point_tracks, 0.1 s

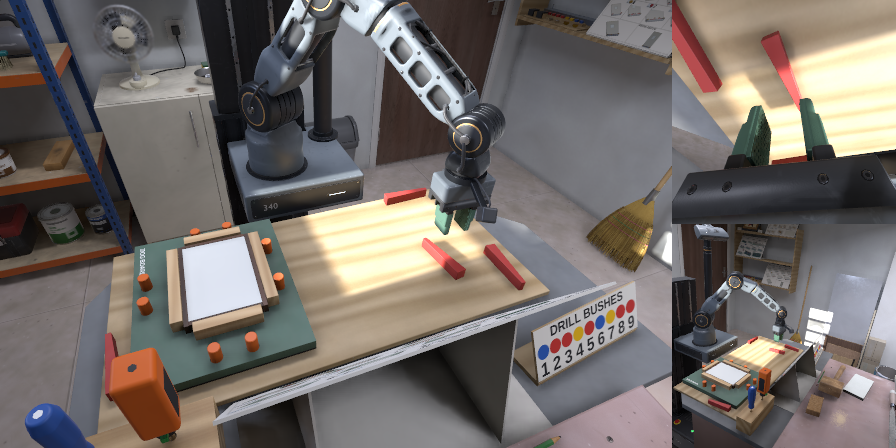R 221 -4 737, -2 77 63, -96 17 -24, 32. Base. Camera 1420, 1 -78 -63
0: (465.8, 166.4, 0.661)
1: (463.3, 218.7, 0.743)
2: (439.1, 223.4, 0.730)
base: (0.000, 0.000, 0.000)

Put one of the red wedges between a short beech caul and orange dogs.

0: (497.3, 168.1, 0.678)
1: (491.8, 219.0, 0.760)
2: (468.4, 223.6, 0.748)
